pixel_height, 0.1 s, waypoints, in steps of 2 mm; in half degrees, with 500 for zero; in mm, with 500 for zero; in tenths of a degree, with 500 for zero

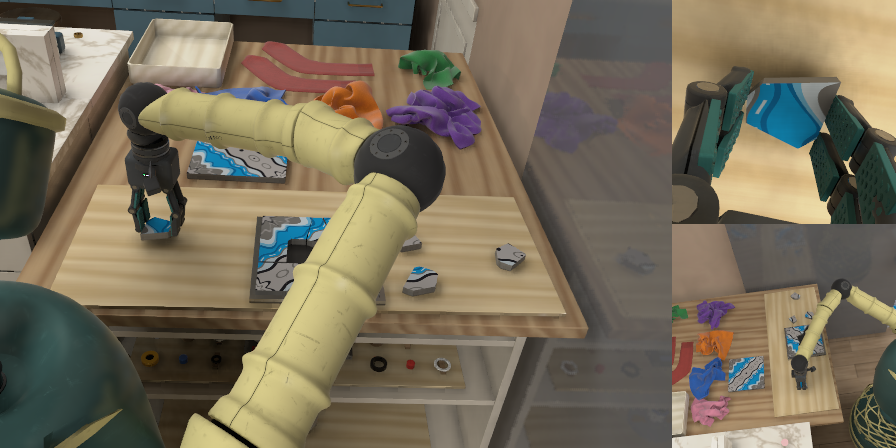R -283 741 963, 0 100 1, -100 0 9, 54. Base. Camera 1615, 4 60 80, 100 -6 0

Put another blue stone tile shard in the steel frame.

R184214447500465500491 B500500500
